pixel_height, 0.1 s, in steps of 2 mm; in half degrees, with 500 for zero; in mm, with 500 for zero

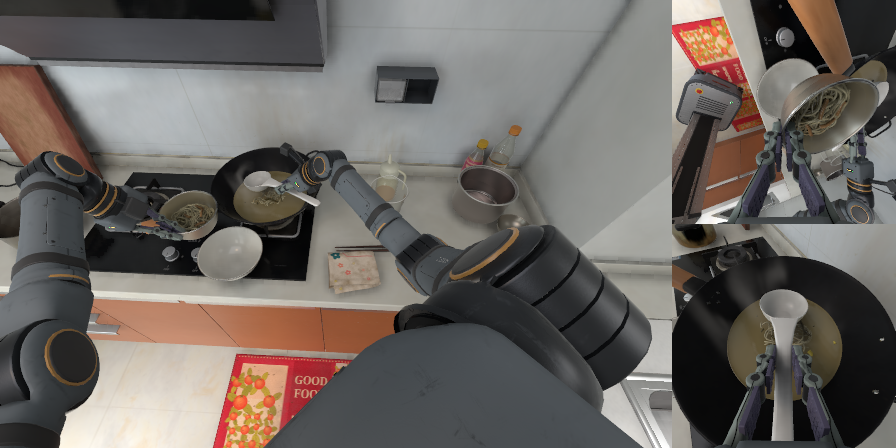R -156 597 614, -63 68 37, 51 0 86, 20. L -366 515 381, 36 91 21, 16 -28 95, 2. Camera 1570, 0 79 62, 100 0 0

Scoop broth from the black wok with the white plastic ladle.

R283186486512500520480 L174231528500500500498
